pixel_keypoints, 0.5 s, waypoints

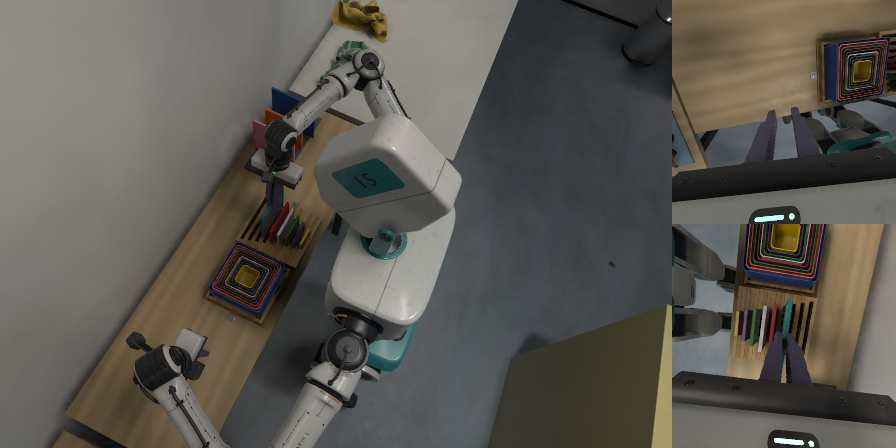R -180 -61 1269, -19 58 79, -91 -42 9, 7. L -313 312 1023, -2 25 97, 40 -89 23, 24. Base. Camera 2172, 10 -43 -90

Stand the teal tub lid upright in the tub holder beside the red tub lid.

R440429511439471510434468510 L347705500368687500359714500 B500500500
